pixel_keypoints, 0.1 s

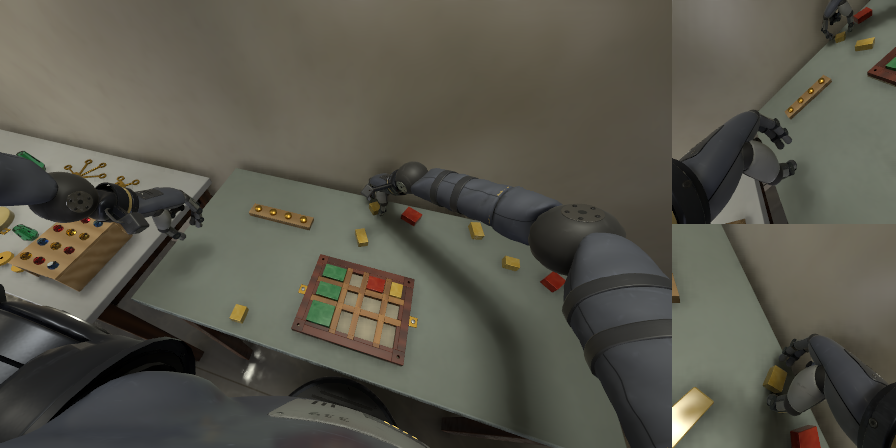R 124 -63 800, 0 60 80, -34 -75 56, 54, tips 15 11 125, 24 81 126, 6 81 125, -10 40 66, -22 39 60. L -333 10 583, 0 60 80, -44 72 -54, 25, tips 15 -27 125, 24 -67 125, 6 -67 125, -10 -40 66, -21 -39 60. Base. Camera 634, 0 -60 -80

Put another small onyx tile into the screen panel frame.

R544428509543481511534460504t500504500i500495500m500495500r500500500l500500500 L323449500t500500500i500499500m500500500r500500500l500500500 B500500500
